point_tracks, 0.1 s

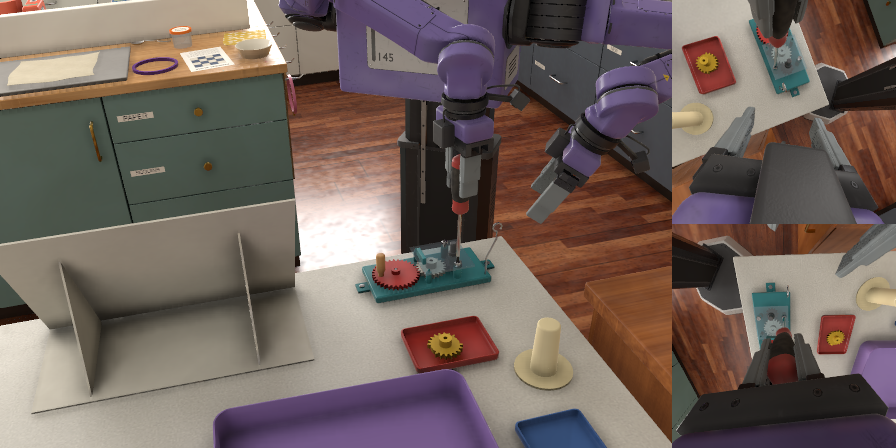R 203 -65 1099, 7 85 52, 37 46 -81, 30. L 330 -40 1101, -41 68 60, 31 -52 80, 80. Base. Camera 730, -6 -85 -52
0: (463.4, 113.2, 1.037)
1: (453.2, 176.6, 1.119)
2: (469.1, 189.4, 1.079)
10: (586.4, 142.1, 1.028)
11: (541.3, 183.5, 1.141)
12: (537.0, 213.7, 1.061)
base: (0.000, 0.000, 0.000)

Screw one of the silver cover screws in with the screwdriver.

0: (463.3, 110.4, 1.034)
1: (454.9, 175.2, 1.113)
2: (467.7, 185.5, 1.080)
10: (586.5, 142.7, 1.028)
11: (541.4, 184.0, 1.140)
12: (537.0, 214.3, 1.061)
base: (0.000, 0.000, -0.001)
